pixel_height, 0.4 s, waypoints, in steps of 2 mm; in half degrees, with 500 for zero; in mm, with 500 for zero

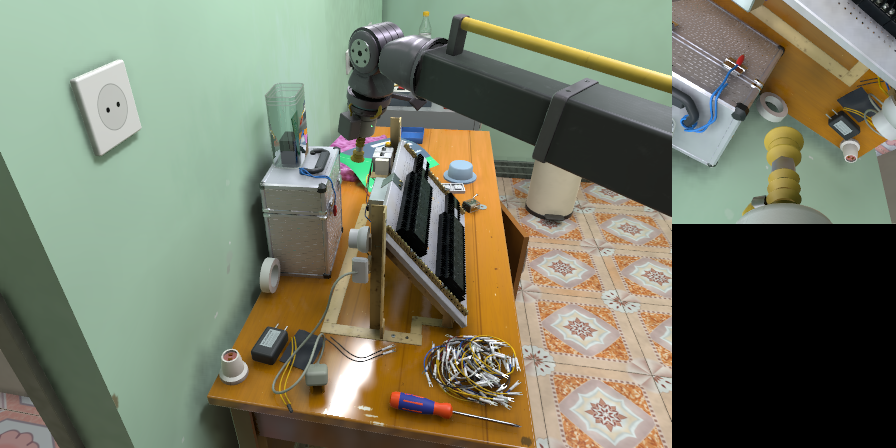R 24 348 752, -16 98 16, 56 22 -80, 40. Camera 1415, -2 54 84, 100 4 0

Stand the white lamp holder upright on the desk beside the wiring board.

R324193515515450494500
